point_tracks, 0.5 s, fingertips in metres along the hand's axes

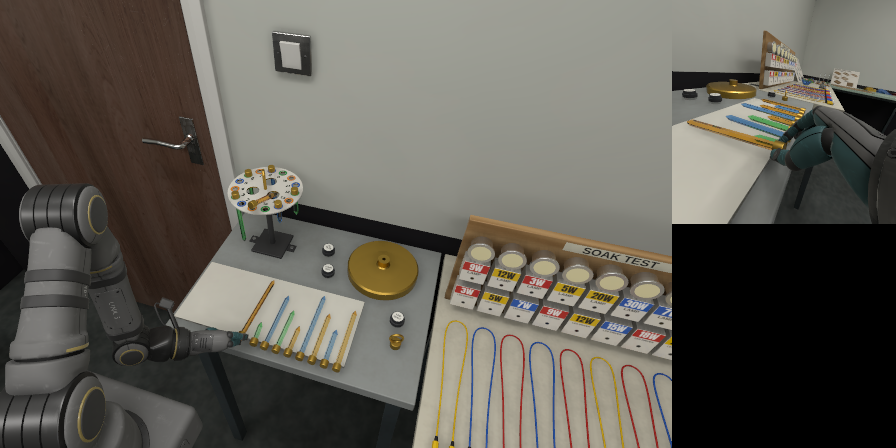R -218 246 919, 37 16 92, 93 2 -38, 0, tips 13 33 104, 12 56 105, 5 34 54. Base. Camera 847, 1 -72 -69
0: (200.7, 339.8, 0.809)
1: (232.9, 333.8, 0.923)
2: (240.5, 334.9, 0.915)
3 thumb: (0.013, 0.033, 0.104)
4 index: (0.012, 0.056, 0.105)
5 middle: (0.005, 0.034, 0.054)
base: (0.000, 0.000, 0.000)

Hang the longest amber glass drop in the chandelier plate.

0: (184.7, 309.7, 0.799)
1: (207.4, 308.3, 0.917)
2: (216.0, 308.3, 0.914)
3 thumb: (0.016, 0.059, 0.091)
4 index: (0.018, 0.028, 0.092)
